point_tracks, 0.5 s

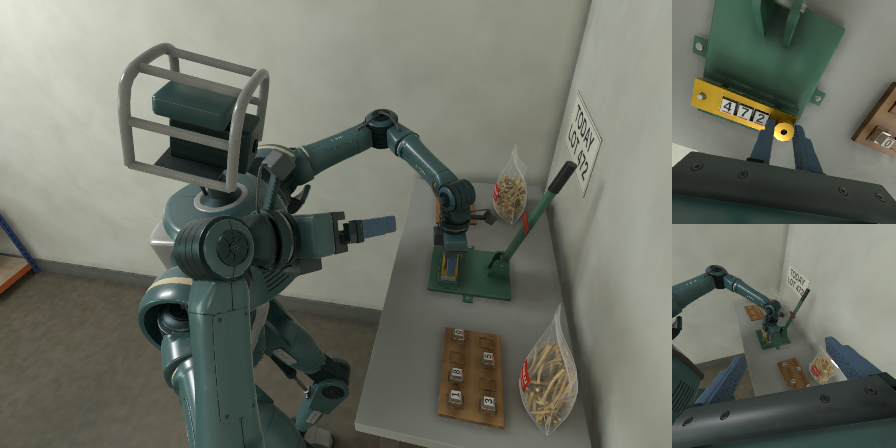R 21 3 558, 67 -10 73, 73 -4 -68, 110. L 283 104 1020, 9 80 60, -10 60 -79, 25. Base. Camera 1671, -10 -79 -60
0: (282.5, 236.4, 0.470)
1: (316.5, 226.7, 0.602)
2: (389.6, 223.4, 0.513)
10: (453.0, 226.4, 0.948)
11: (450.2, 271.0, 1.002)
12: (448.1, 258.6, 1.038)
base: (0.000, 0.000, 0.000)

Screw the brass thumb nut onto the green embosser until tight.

0: (282.4, 236.3, 0.470)
1: (316.5, 226.6, 0.602)
2: (389.6, 223.3, 0.514)
10: (452.5, 226.5, 0.948)
11: (446.1, 266.6, 1.016)
12: (451.5, 262.7, 1.025)
